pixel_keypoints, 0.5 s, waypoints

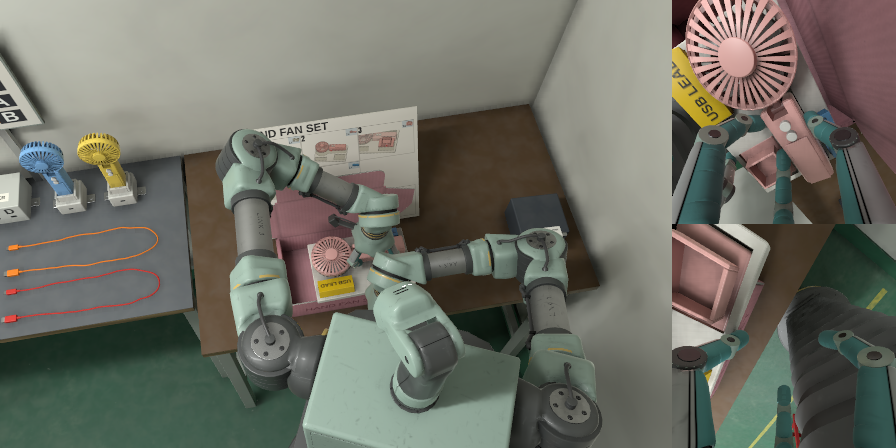R 108 202 1471, 1 47 89, 17 87 -46, 88, tips 0 -52 146, 44 26 146, -45 26 146. L 77 66 1515, -3 39 92, -18 -91 38, 48, tips 0 34 154, 27 -16 147, -27 -16 147. Base. Camera 2299, 0 -46 -89

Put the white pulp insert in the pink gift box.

R550603505541596506552670504t500483498i500500500m500500500 L536517506530532503534563507t500473493i498509498m502508497 B500500500
